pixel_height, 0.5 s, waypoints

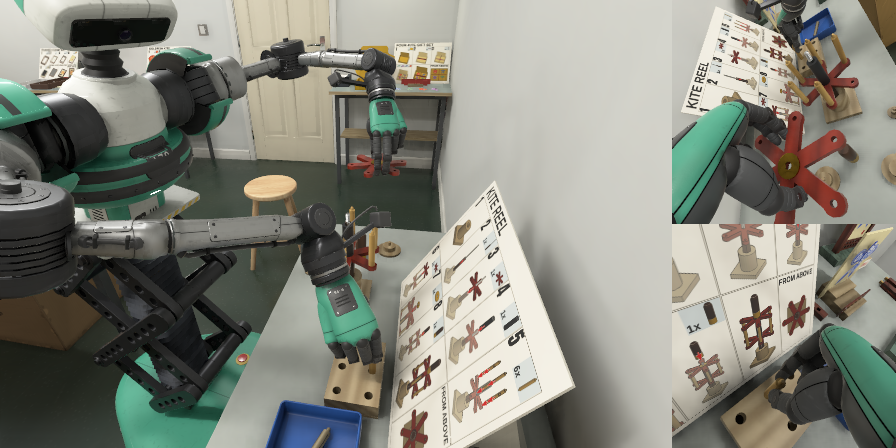R 41 469 387, 23 97 11, 28 5 -96, 1, tips 15 34 124, 16 58 125, 7 44 68, -9 41 60, -21 40 54. L 85 316 782, -1 100 0, -10 0 100, 55, tips 15 -11 125, 23 -81 126, 7 -82 126, -10 -43 56, -22 -41 51. Base. Camera 549, -2 52 86, 100 3 0

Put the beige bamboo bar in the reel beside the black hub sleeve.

R371306169500496500499t500504499i501496499m500500500r500500500l500500500 L377162233500500500485t501484498i501508500m499509498r500500500l501501501 B500500500
